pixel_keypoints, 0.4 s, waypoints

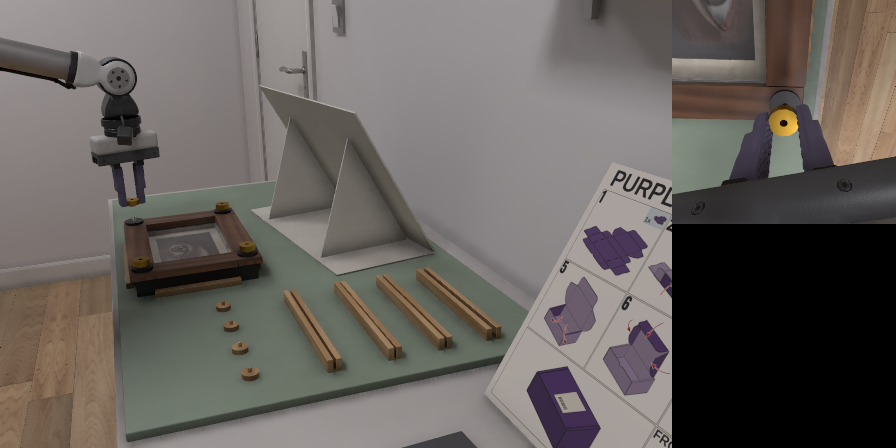R -381 -48 1287, 4 95 32, -84 20 -50, 23. Base. Camera 456, -4 -95 -32

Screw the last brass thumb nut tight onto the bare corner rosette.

R288381508303473504292476513 B500500500
